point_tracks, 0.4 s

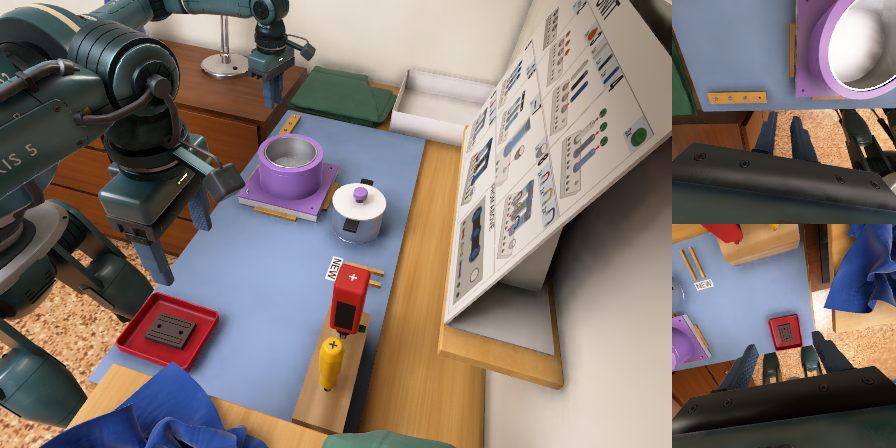R -176 25 465, -6 70 72, -27 68 -68, 76. L -148 -292 959, -8 70 71, -50 59 -63, 20. Base. Camera 654, 7 -70 -71
0: (154.9, 160.7, 0.379)
1: (202.7, 217.1, 0.498)
2: (158.5, 277.0, 0.433)
10: (270.6, 48.8, 0.873)
11: (267.4, 103.1, 0.946)
12: (277.5, 96.4, 0.972)
base: (0.000, 0.000, 0.000)

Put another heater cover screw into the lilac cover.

0: (155.1, 160.8, 0.379)
1: (202.7, 217.2, 0.498)
2: (158.5, 277.1, 0.433)
10: (282.5, 47.7, 0.953)
11: (279.5, 98.0, 1.026)
12: (287.1, 91.3, 1.052)
